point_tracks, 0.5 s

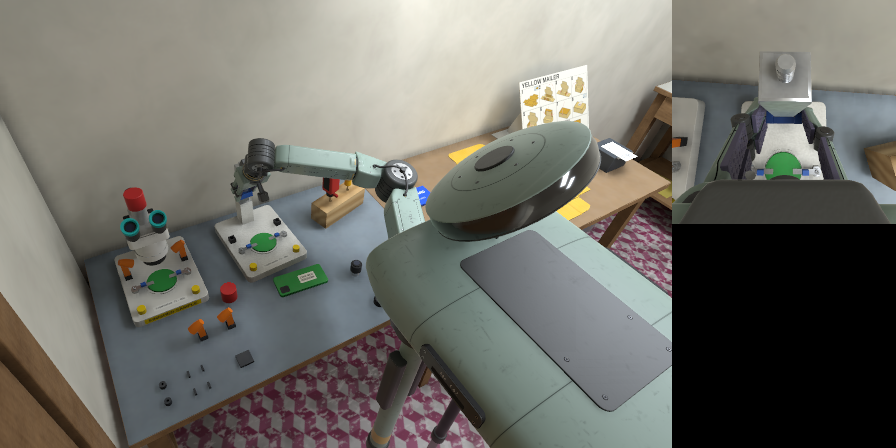R -275 -102 1348, -35 29 89, 83 -35 44, 44. Base. Camera 1036, 6 -72 -69
0: (251.1, 173.9, 1.241)
1: (234.1, 192.6, 1.334)
2: (253.5, 185.8, 1.362)
base: (0.000, 0.000, 0.000)

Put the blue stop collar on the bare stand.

0: (251.7, 179.8, 1.256)
1: (236.2, 197.4, 1.351)
2: (252.6, 191.6, 1.374)
